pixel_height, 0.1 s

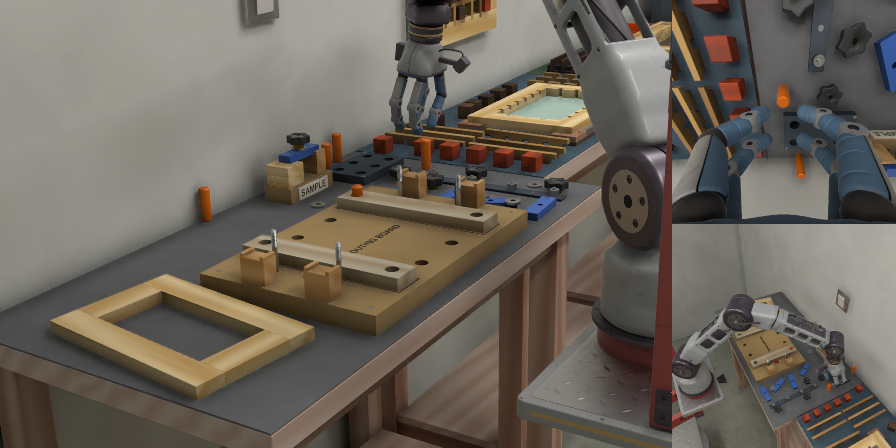R 123 471 1833, -11 99 8, -56 1 -83, 29, tips 18 -22 146, 18 23 147, -18 22 146, -18 -22 146. Base. Camera 531, -2 34 94, 100 5 0

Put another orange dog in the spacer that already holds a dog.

R415122056500500500501t500499500i500500500m500500500r500501500 B500500500
